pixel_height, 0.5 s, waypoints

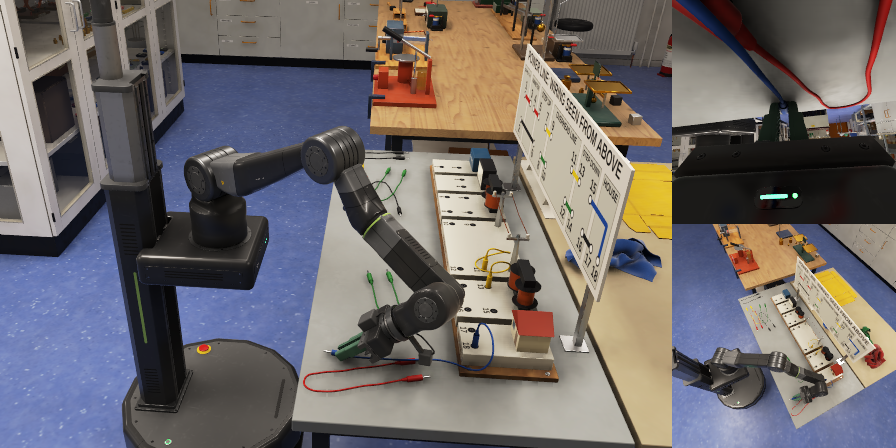R 31 839 985, -71 67 21, -28 0 -96, 11. Base. Camera 854, 1 49 87, 100 -2 0

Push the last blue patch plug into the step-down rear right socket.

R387291140490484436489
